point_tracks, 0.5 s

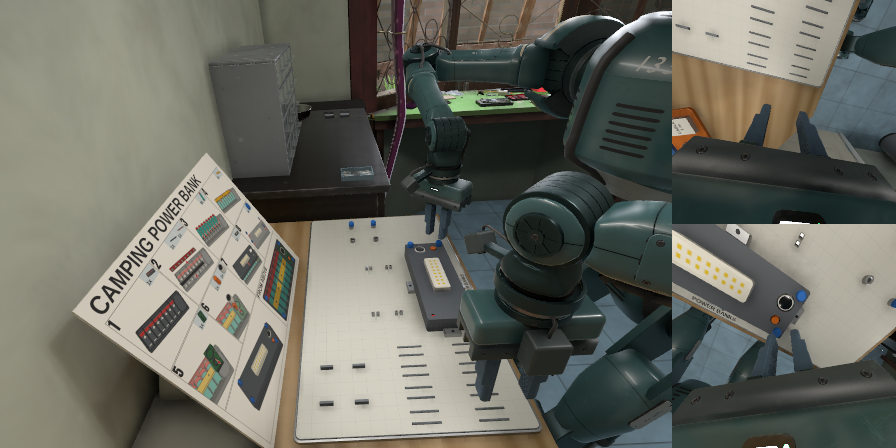R 214 14 783, 6 86 52, -72 -33 62, 20. L 182 173 393, 5 85 52, 100 -6 -1, 37. Base. Camera 499, -5 -85 -52
0: (440.7, 177.8, 0.721)
1: (443.8, 232.6, 0.771)
2: (427.3, 226.3, 0.796)
10: (530.5, 301.8, 0.330)
11: (532.0, 383.0, 0.393)
12: (478.7, 385.8, 0.393)
base: (0.000, 0.000, 0.000)

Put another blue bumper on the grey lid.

0: (391.2, 163.8, 0.797)
1: (397.6, 214.8, 0.845)
2: (382.5, 209.0, 0.872)
10: (530.3, 301.6, 0.330)
11: (531.9, 382.9, 0.393)
12: (478.5, 385.7, 0.393)
